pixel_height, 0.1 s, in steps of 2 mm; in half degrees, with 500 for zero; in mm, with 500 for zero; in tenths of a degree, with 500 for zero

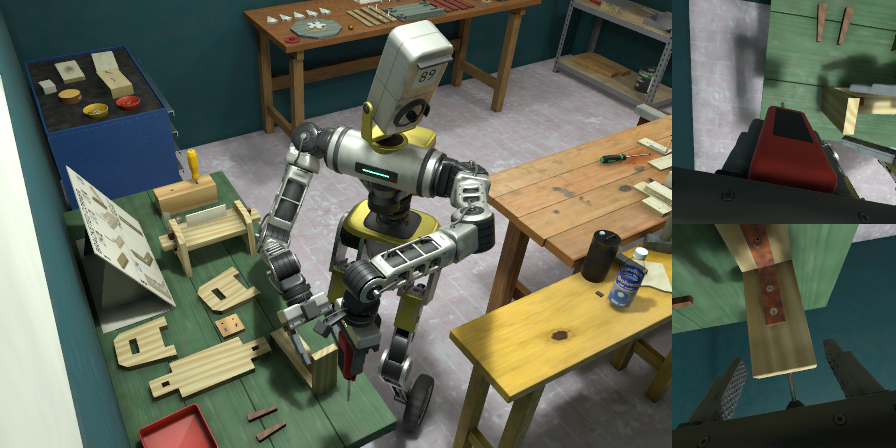R -17 1035 836, 43 65 -63, 83 1 56, 78. L 42 933 737, -8 100 -3, -39 -1 92, 42. Base. Camera 1988, 1 63 78, 100 -1 0

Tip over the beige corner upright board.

R322350477500500500460 L350356528500500500490 B500500500
